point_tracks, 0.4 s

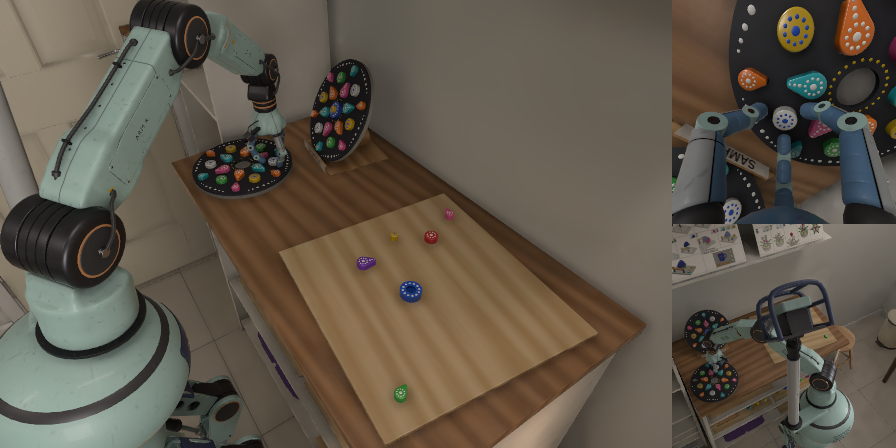R -172 -183 1269, 5 75 66, -59 -51 62, 43, tips 0 -30 147, 26 15 146, -25 15 146. Base. Camera 721, -5 -75 -66
0: (266.0, 117.2, 1.190)
1: (278.3, 161.3, 1.249)
2: (266.7, 151.8, 1.288)
3: (0.000, -0.030, 0.147)
4: (0.026, 0.015, 0.146)
5: (-0.025, 0.015, 0.146)
base: (0.000, 0.000, 0.000)

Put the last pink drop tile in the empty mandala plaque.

0: (269.1, 111.1, 1.158)
1: (278.4, 154.8, 1.225)
2: (272.9, 148.9, 1.249)
3: (0.000, -0.017, 0.143)
4: (0.011, 0.006, 0.141)
5: (-0.010, 0.006, 0.142)
